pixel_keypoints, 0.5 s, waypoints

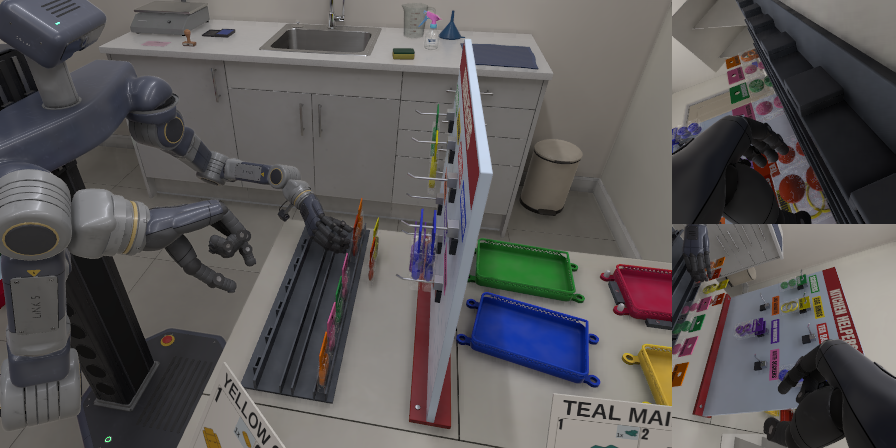R -129 60 594, 60 70 39, 47 -70 55, 16, tips 15 25 125, 15 68 126, 7 44 74, -10 41 66, -21 39 60. L 23 36 1159, 91 40 9, 19 -60 78, 64, tips 15 -8 124, 21 -86 126, 4 -86 126, -12 -87 122, -28 -88 109. Base. Camera 788, 0 -80 -60

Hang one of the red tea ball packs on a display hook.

R334468500394580502408553498t500500500i500500500m500500500l500500500 L472496502518511498513538503t500500500i500500500r500500500l500500500 B500500500
